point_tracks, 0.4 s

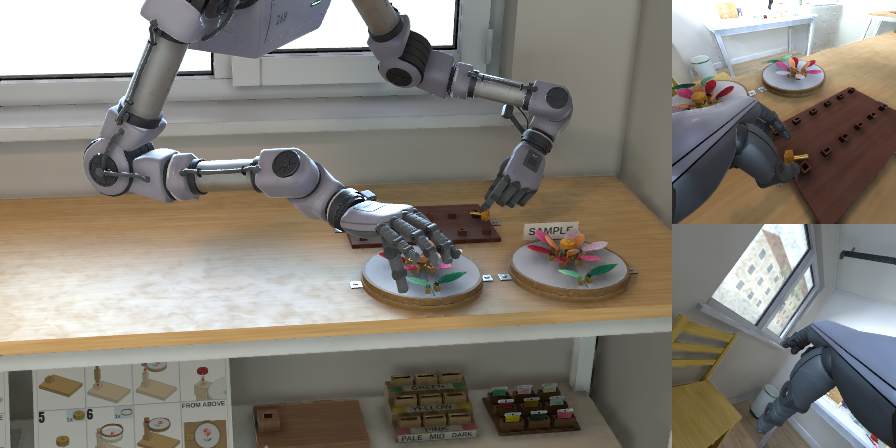R 128 66 1614, 51 85 -14, 51 -43 -75, 96, tips 15 -12 123, 26 105 124, 5 106 125, -16 106 122, -40 102 103. L 311 -46 2272, -52 70 48, 14 -48 86, 21, tips 15 -21 124, 23 -72 126, 5 -44 74, -11 -40 66, -27 -38 59. Base. Camera 930, 2 -91 -41
0: (380.9, 198.3, 1.630)
1: (401.3, 284.3, 1.657)
2: (447.4, 252.5, 1.571)
3: (0.015, -0.012, 0.123)
4: (0.026, 0.105, 0.124)
5: (0.005, 0.106, 0.125)
6: (-0.016, 0.106, 0.122)
7: (-0.040, 0.102, 0.103)
10: (524.3, 157.3, 2.214)
11: (488.7, 195.8, 2.289)
12: (488.2, 205.3, 2.254)
13: (0.015, -0.021, 0.124)
14: (0.023, -0.072, 0.126)
15: (0.005, -0.044, 0.074)
16: (-0.011, -0.040, 0.066)
17: (-0.027, -0.038, 0.059)
base: (0.000, 0.000, 0.000)

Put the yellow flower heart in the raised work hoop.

0: (380.8, 198.5, 1.630)
1: (401.2, 284.5, 1.657)
2: (447.3, 252.7, 1.571)
10: (522.7, 166.5, 2.222)
11: (488.1, 205.4, 2.297)
12: (487.9, 214.9, 2.262)
13: (0.015, -0.022, 0.125)
14: (0.023, -0.070, 0.126)
